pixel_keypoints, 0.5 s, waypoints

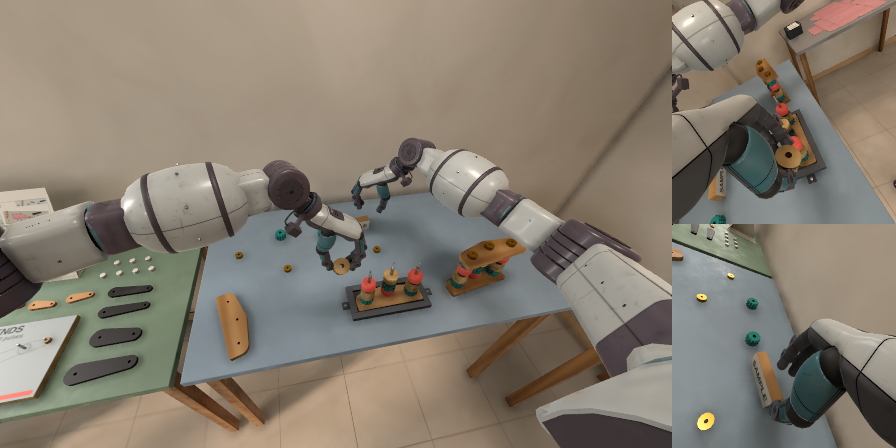R 120 -65 941, 0 72 70, -91 -29 30, 50, tips 21 23 153, 34 93 154, 9 93 155. L 11 96 661, -2 80 60, -97 13 -22, 32, tips 21 -32 153, 34 -85 155, 9 -83 154. Camera 1528, 0 -72 -70

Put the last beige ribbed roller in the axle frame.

R536429500543475498522466501t500500500i500500500m500500500 L548472635548542546560537539t502487497i499509498m500505498
